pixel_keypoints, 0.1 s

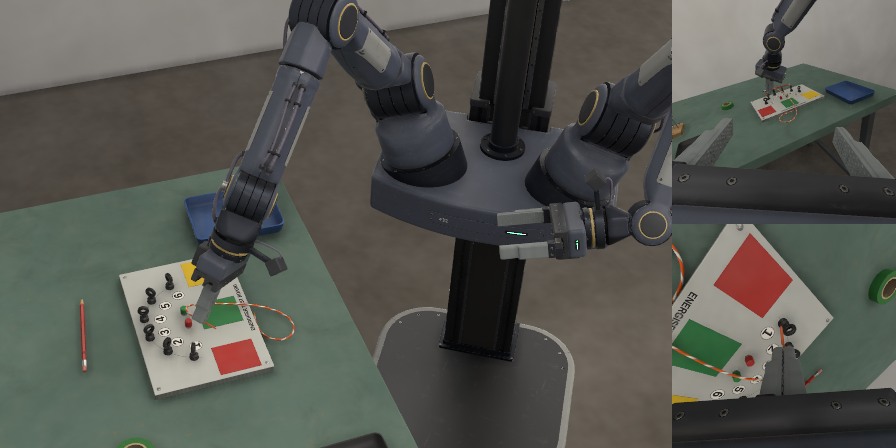R -220 147 1834, -39 85 36, -31 24 -92, 0. L 271 18 1785, -98 9 15, 10 -42 90, 110. Camera 2233, 2 -76 -64

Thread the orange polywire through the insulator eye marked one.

R373556495345640496342646498 L744505500
